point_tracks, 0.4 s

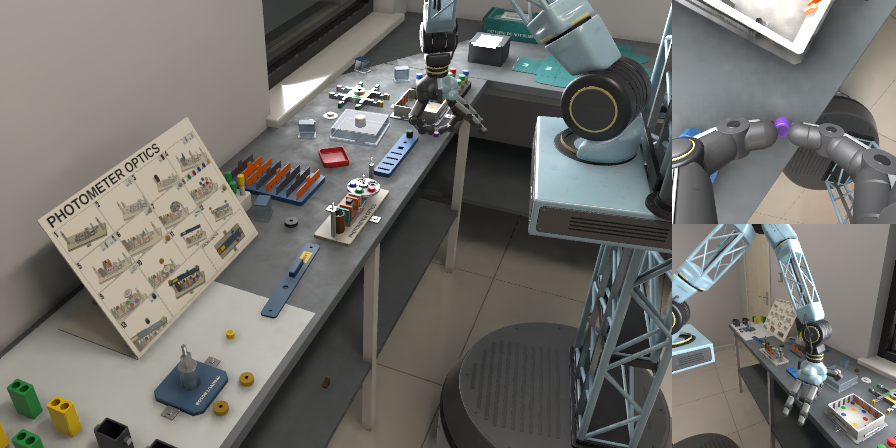R 284 -258 1883, 8 81 58, 100 -6 -5, 8, tips 0 -18 158, 30 124 157, 0 14 161, -30 124 157. Base. Camera 888, -1 -82 -58
0: (436.0, 92.0, 1.814)
1: (430.7, 131.8, 1.884)
2: (440.7, 131.0, 1.882)
3: (0.000, -0.018, 0.158)
4: (0.030, 0.124, 0.157)
5: (0.000, 0.014, 0.161)
6: (-0.030, 0.124, 0.157)
base: (0.000, 0.000, 0.000)

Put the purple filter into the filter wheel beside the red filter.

0: (436.0, 91.3, 1.812)
1: (432.2, 130.9, 1.882)
2: (439.3, 130.4, 1.881)
3: (0.000, -0.014, 0.156)
4: (0.030, 0.111, 0.167)
5: (0.000, 0.004, 0.156)
6: (-0.030, 0.111, 0.167)
